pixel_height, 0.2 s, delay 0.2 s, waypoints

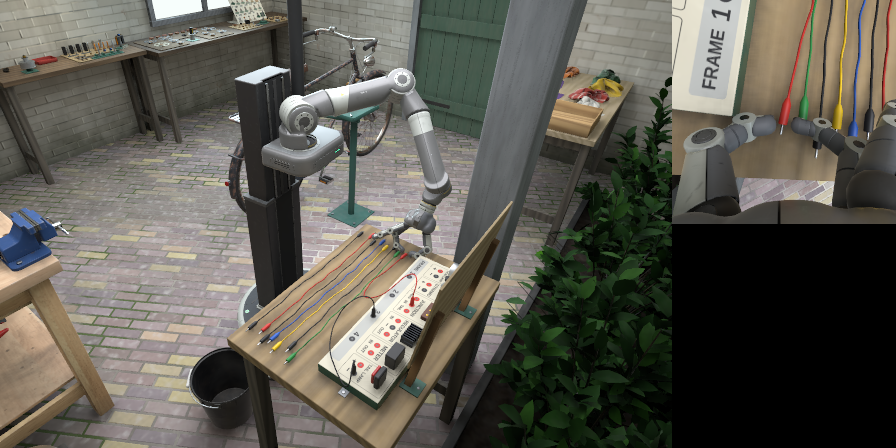R 265 1029 1228, -37 86 -36, -84 -14 53, 18, tips 0 -22 157, 30 125 157, 0 19 159, -30 124 157. Base. Camera 1039, 0 59 81, 100 -1 0

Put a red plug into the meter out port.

R405254007500500499489t500504500i500500500m500494502r500500500 B500500500
